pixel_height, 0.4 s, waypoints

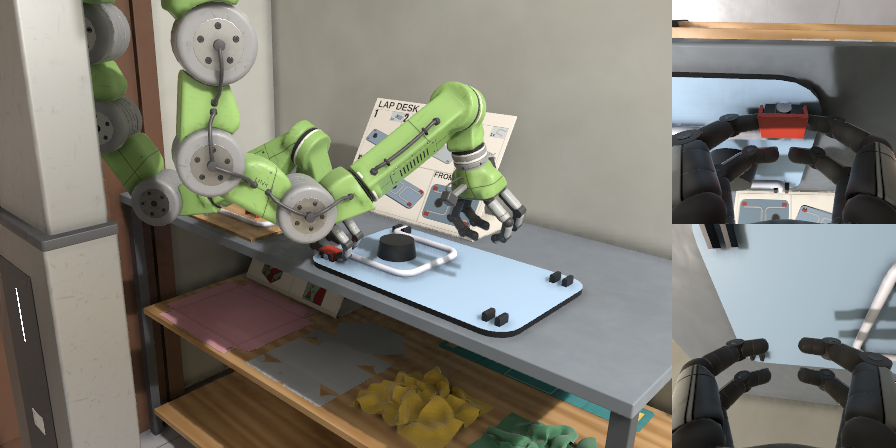R 282 409 1126, 32 94 11, -67 15 73, 29, tips 18 -22 130, 18 22 131, -18 22 131, -18 -22 131. L 3 500 1283, 24 94 22, -70 1 72, 37, tips 18 25 130, 18 -28 129, -18 -12 126, -18 13 126. Base. Camera 518, 0 32 95, 100 0 0

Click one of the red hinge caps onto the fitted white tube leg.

R490235110500501500501t500499500i500501500m500501500r500499500 L337249024501499501485t500493498i500510498m500495502r500505502 B500499500
